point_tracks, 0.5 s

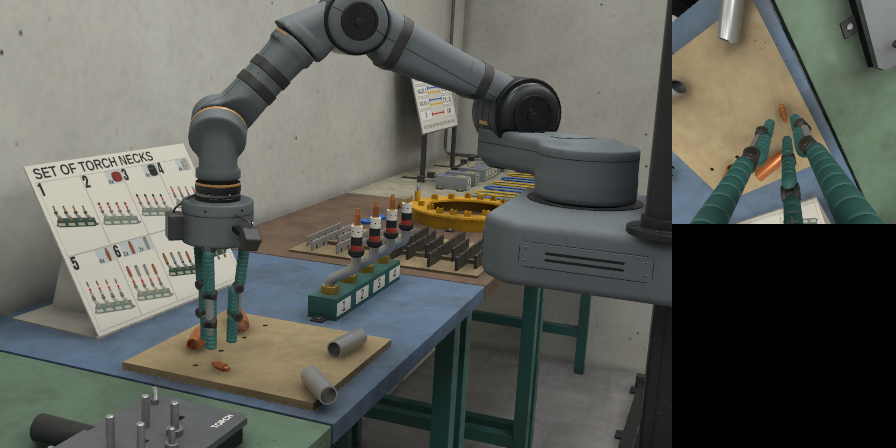R -172 158 1278, -4 98 21, -19 20 -96, 30. Base. Camera 475, 3 -98 -21
0: (216.3, 252.3, 1.252)
1: (220.7, 327.8, 1.302)
2: (209.8, 338.8, 1.254)
base: (0.000, 0.000, 0.000)

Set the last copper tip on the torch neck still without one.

0: (215.6, 264.1, 1.255)
1: (220.3, 338.9, 1.304)
2: (209.0, 350.4, 1.256)
